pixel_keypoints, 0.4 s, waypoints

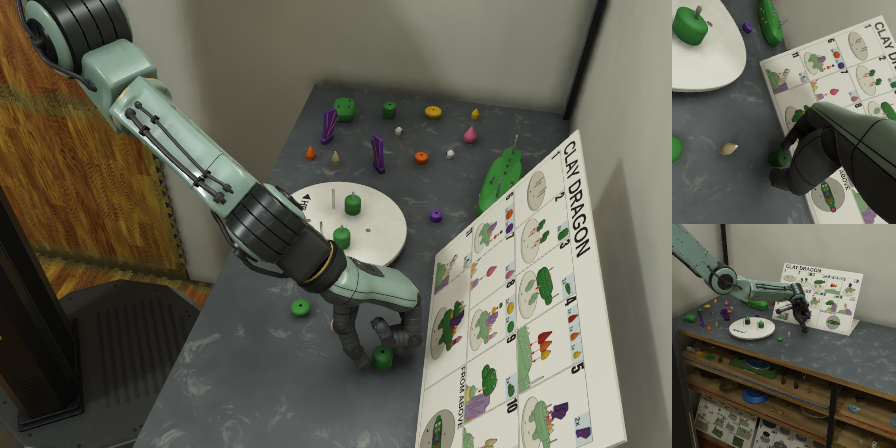R 62 169 814, 12 90 42, 94 -24 24, 21, tips 20 28 148, 20 85 150, 8 52 89, -13 48 79. Base. Camera 715, -1 -72 -69

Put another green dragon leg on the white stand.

R536572499535693501554683498t499508501i501490500m500501499r500500500 B500500500
